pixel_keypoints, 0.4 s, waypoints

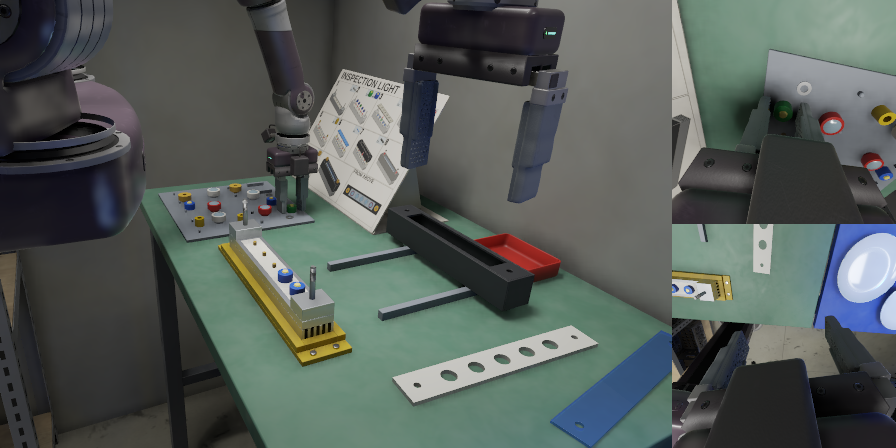R 107 -47 423, -5 92 39, 69 32 -65, 94. L -94 -40 1084, -5 92 39, -88 14 -46, 34. Base. Camera 405, 5 -92 -39

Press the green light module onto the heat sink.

L456388500451471508459469493 B500500500
